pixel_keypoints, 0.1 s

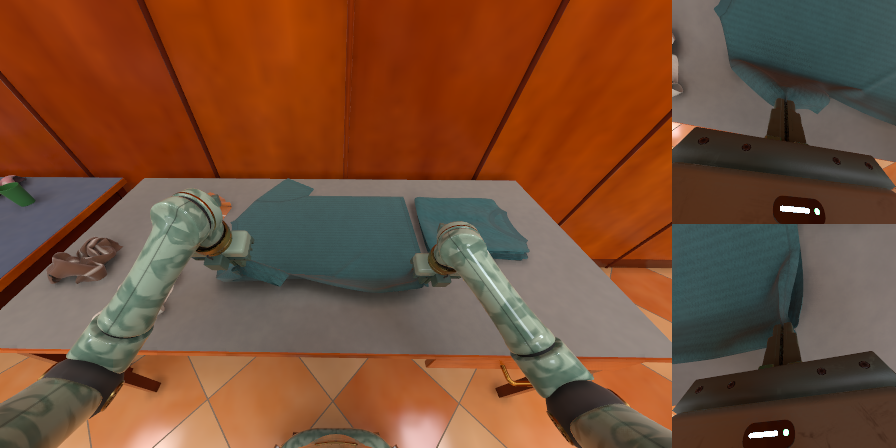R 240 150 612, 0 53 85, 100 1 -1, 2. L -228 88 529, -1 47 88, 100 0 1, 2. Base. Head 0 45. Camera 1374, 0 -71 -71

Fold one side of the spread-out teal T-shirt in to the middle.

R604553503583579501588579501 L380517507407549504400549504 B500500500
